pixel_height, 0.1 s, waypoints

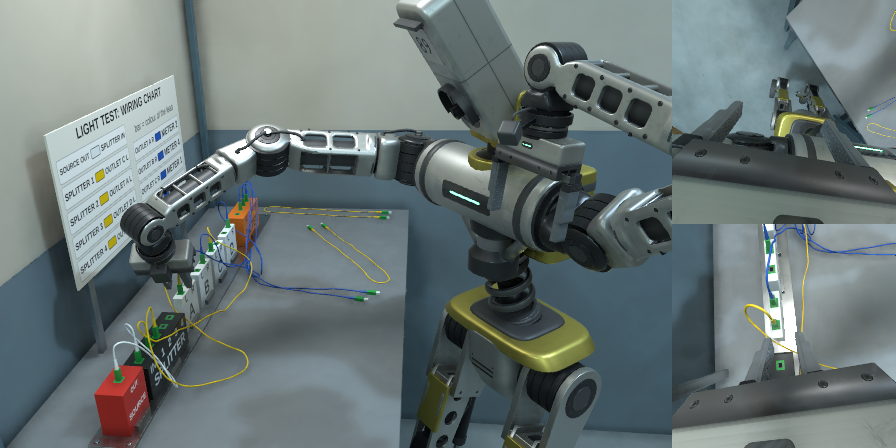R -337 586 1105, 5 84 54, 100 -5 -2, 30. L 258 339 809, -10 100 0, -50 -5 86, 110. Base. Camera 726, -1 39 92, 100 3 0

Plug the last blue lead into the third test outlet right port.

R207279148455463477500 L524216386500500499500 B499500500
